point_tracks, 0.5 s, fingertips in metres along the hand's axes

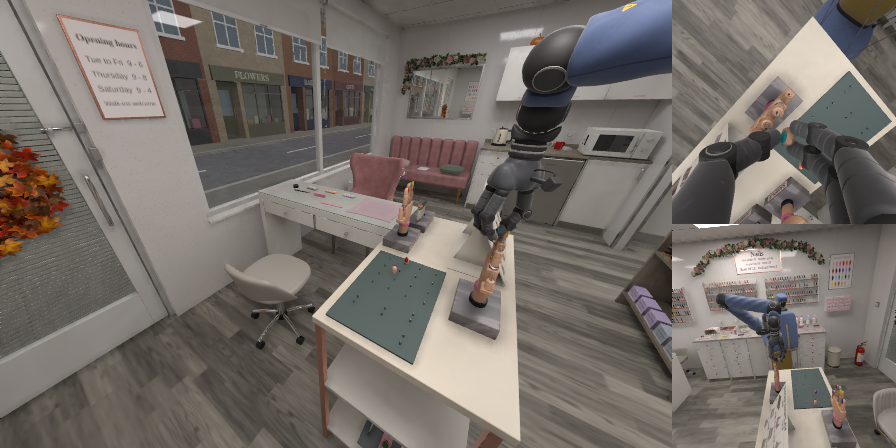R 399 15 559, -1 88 47, -99 5 -11, 8, tips 0 -15 177, 15 16 178, -15 15 179. Camera 1412, 0 -88 -47
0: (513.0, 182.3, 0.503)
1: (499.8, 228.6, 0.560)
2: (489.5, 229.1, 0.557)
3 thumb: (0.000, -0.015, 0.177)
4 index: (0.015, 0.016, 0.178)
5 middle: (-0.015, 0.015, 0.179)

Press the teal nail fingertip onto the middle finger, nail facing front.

0: (528.6, 177.1, 0.495)
1: (513.3, 225.2, 0.550)
2: (504.4, 224.5, 0.553)
3 thumb: (0.000, -0.012, 0.175)
4 index: (0.015, 0.014, 0.177)
5 middle: (-0.015, 0.013, 0.177)
